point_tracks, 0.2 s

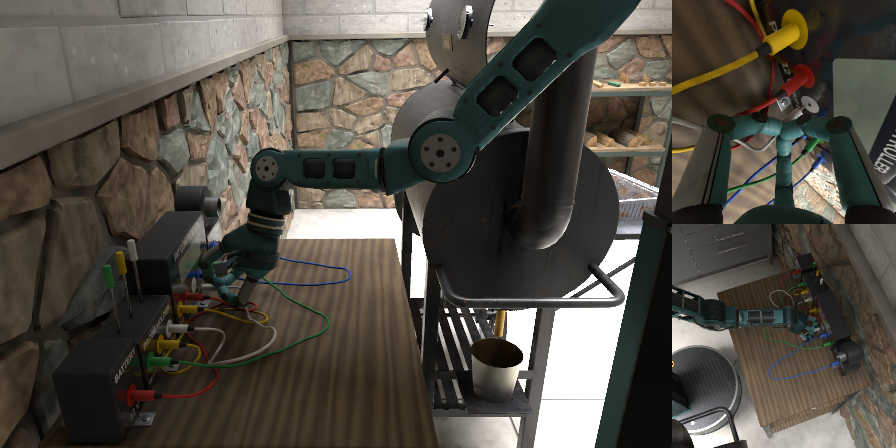R -205 111 916, -60 61 53, -39 -79 47, 0, tips 0 -10 138, 3 2 135, -9 5 138. Base. Camera 1354, -2 -93 -37
0: (253.1, 246.6, 0.853)
1: (219.5, 291.5, 0.911)
2: (216.2, 281.8, 0.921)
3: (0.000, -0.010, 0.138)
4: (0.003, 0.002, 0.135)
5: (-0.009, 0.005, 0.138)
base: (0.000, 0.000, 0.000)

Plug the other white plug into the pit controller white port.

0: (253.2, 246.6, 0.849)
1: (220.8, 293.1, 0.908)
2: (214.8, 276.4, 0.922)
3: (0.000, 0.010, 0.121)
4: (-0.015, -0.009, 0.115)
5: (0.016, -0.009, 0.113)
